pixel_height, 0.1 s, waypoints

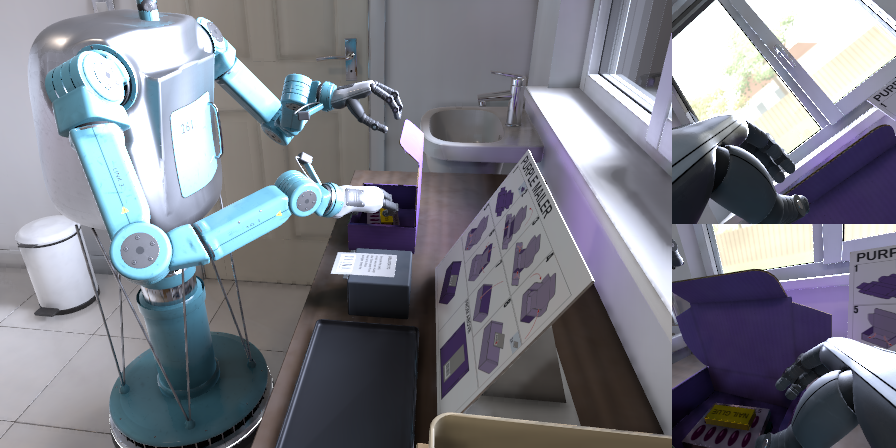R 55 480 992, 18 65 74, 98 -11 -14, 50, tips 12 13 124, 21 78 126, 4 78 125. L 106 332 1131, 71 67 -21, -67 73 8, 26, tips 15 -26 124, 21 -67 125, 4 -67 125. Base. Camera 586, -2 46 89, 100 4 0

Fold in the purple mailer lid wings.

R371210123510516501490t503506499i500496499m500495500 L390117237471504522504t500502500i500499500m500498500 B500500500
